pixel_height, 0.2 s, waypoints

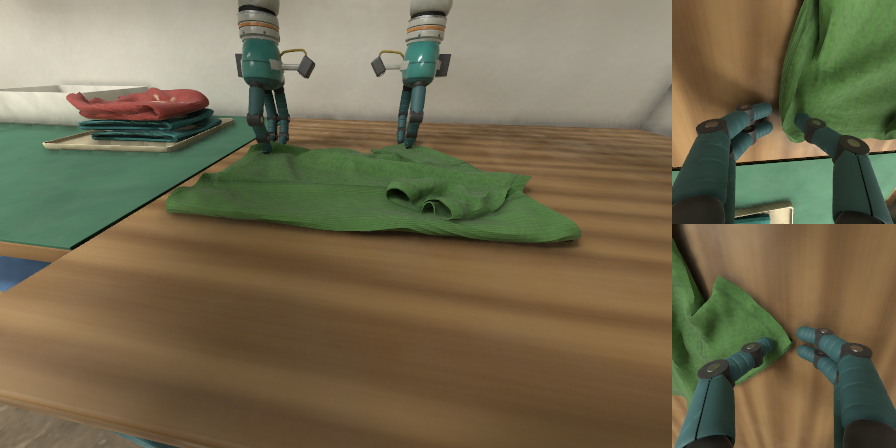R 143 119 459, -1 99 -11, 15 11 98, 26, tips 0 -21 145, 12 22 146, -12 22 146. L -119 118 421, -2 99 -14, -15 -15 -98, 24, tips 0 20 145, 12 -21 146, -12 -20 146. Base. Head 0 36. Camera 137, 0 58 81, 100 0 0

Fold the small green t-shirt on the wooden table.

R407142011495500500493t500504500i500497500m500497500 L269146014497500501493t500496500i500504500m500504500 B500500500 E500500
